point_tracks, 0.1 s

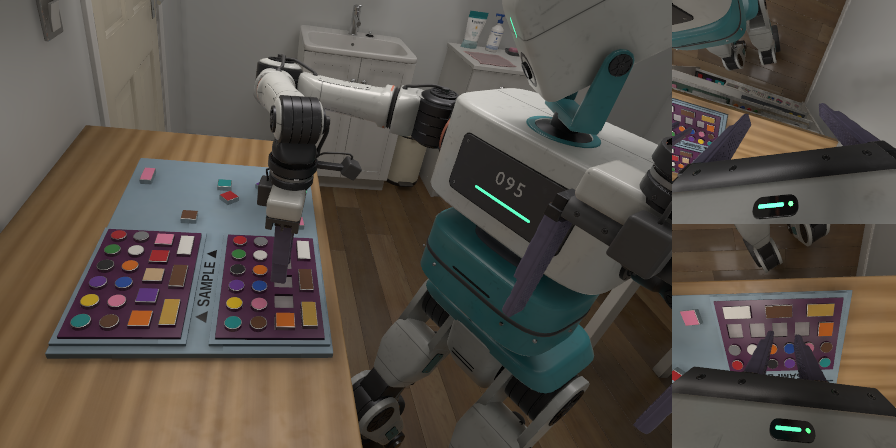R -91 70 740, -16 81 57, -6 57 -82, 38. L 222 119 408, -15 80 58, 55 55 -62, 128. Base. Camera 562, 15 -80 -58
0: (287.0, 205.0, 0.672)
1: (282.9, 253.8, 0.764)
2: (277.4, 276.4, 0.717)
10: (649.8, 252.6, 0.339)
11: (657.3, 419.0, 0.362)
12: (512.1, 298.9, 0.454)
base: (0.000, 0.000, 0.000)

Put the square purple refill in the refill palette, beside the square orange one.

0: (282.1, 185.0, 0.713)
1: (280.8, 233.7, 0.806)
2: (272.3, 253.3, 0.759)
10: (649.6, 252.5, 0.339)
11: (657.4, 419.1, 0.362)
12: (512.0, 299.1, 0.454)
